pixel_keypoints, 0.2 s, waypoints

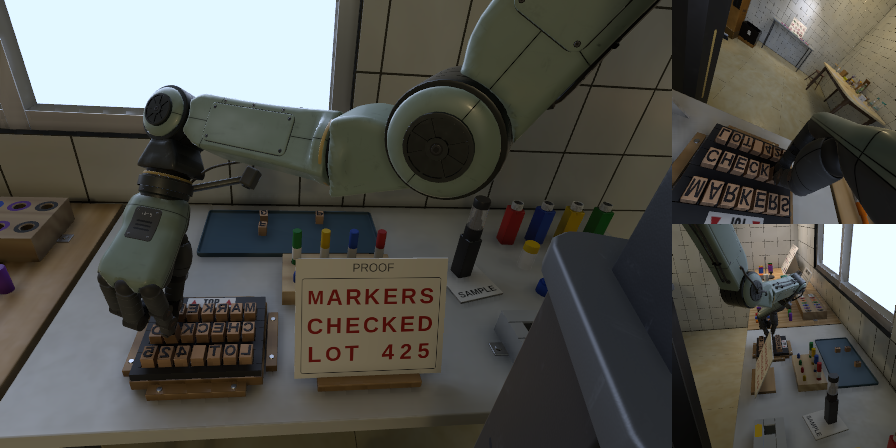R -223 128 534, -9 84 54, -20 51 -83, 0, tips 18 47 149, 23 62 150, 8 52 85, -14 49 76. Base. Camera 470, 8 -84 -54

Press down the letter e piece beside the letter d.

R320535505338636505330653505t502510497i501490496m500500499r500500499 B500500500
